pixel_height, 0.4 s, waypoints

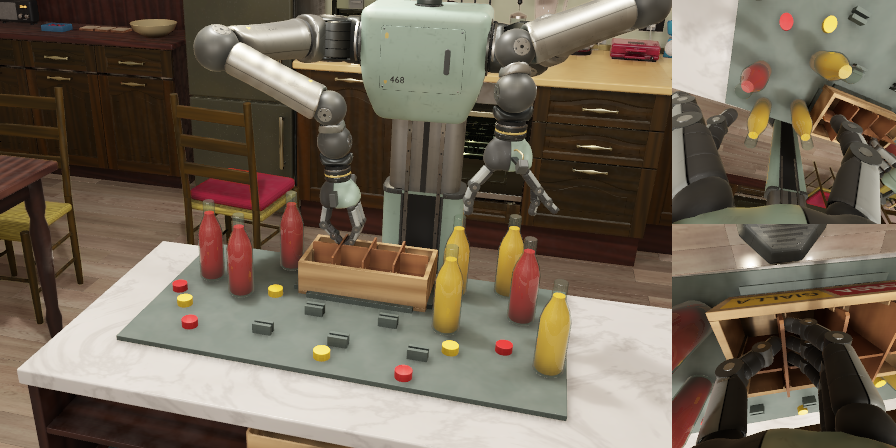R 29 715 1528, 11 99 -4, 96 -12 -27, 2, tips 0 -11 144, 23 8 146, 0 9 146, -23 9 146. L 338 556 1347, 0 100 0, -100 0 -1, 110, tips 0 66 145, 23 -99 133, 0 -62 147, -23 -98 133. Base. Camera 824, 1 41 91, 100 -1 0

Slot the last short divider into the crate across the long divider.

R343232126500500500516t500491500i500509500m500509500r500509500 L505209263500500500473t500489500i500497497m500517500r500496496 B500500500
